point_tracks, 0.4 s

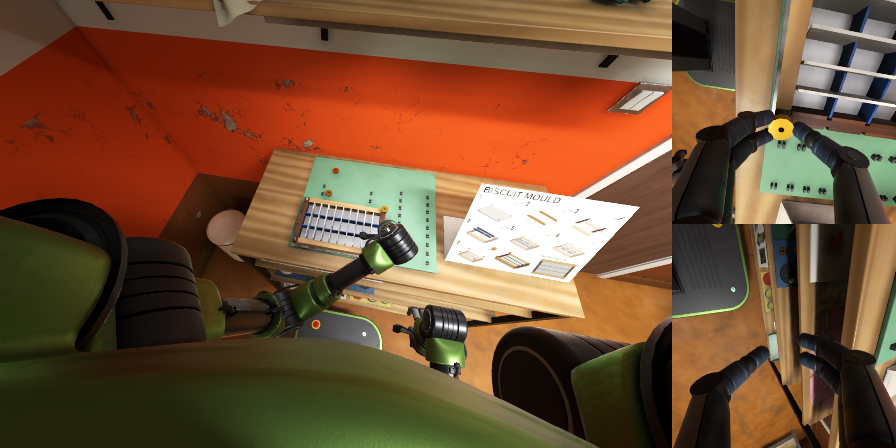R 245 315 719, 7 10 99, 16 -98 8, 31, tips 0 -25 145, 12 23 147, -12 23 146. L 154 89 764, 0 46 89, 12 -88 46, 18, tips 0 17 145, 12 -19 146, -12 -18 147. Base. Camera 1614, 0 -46 -89
0: (423.5, 336.3, 0.600)
1: (410.4, 329.2, 0.717)
2: (412.5, 313.0, 0.721)
3: (0.000, -0.025, 0.145)
4: (0.012, 0.023, 0.147)
5: (-0.012, 0.023, 0.146)
10: (387.6, 234.4, 0.657)
11: (380.4, 243.9, 0.772)
12: (380.1, 254.4, 0.755)
13: (0.000, 0.017, 0.145)
14: (0.012, -0.019, 0.146)
15: (-0.012, -0.018, 0.147)
base: (0.000, 0.000, 0.000)

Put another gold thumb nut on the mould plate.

0: (423.5, 336.2, 0.600)
1: (410.4, 329.3, 0.717)
2: (412.5, 313.0, 0.721)
4: (0.012, 0.024, 0.147)
5: (-0.012, 0.024, 0.147)
10: (386.9, 235.7, 0.666)
11: (379.9, 246.8, 0.778)
12: (379.7, 253.2, 0.767)
13: (0.000, 0.007, 0.142)
14: (0.012, -0.011, 0.143)
15: (-0.012, -0.009, 0.144)
